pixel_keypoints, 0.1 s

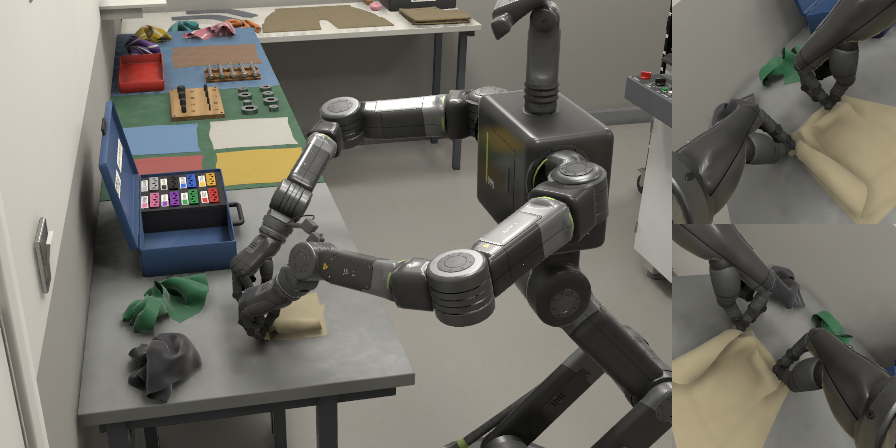R -161 162 1804, 5 95 31, -84 21 -51, 0, tips 14 43 123, 23 45 124, 9 55 125, -10 43 56, -22 42 51. L -140 206 1708, -1 82 57, 98 12 -14, 0, tips 15 -48 123, 24 -46 124, 7 -53 126, -10 -43 56, -22 -42 51. Base. Camera 1808, -1 -90 -44

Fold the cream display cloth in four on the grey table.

R415535500424616500416620500t502509494i499503499m497498497r500499503l501499503 L424586500431660500421658500t502495495i499498499m499502496r500500504l501502503 B500500500
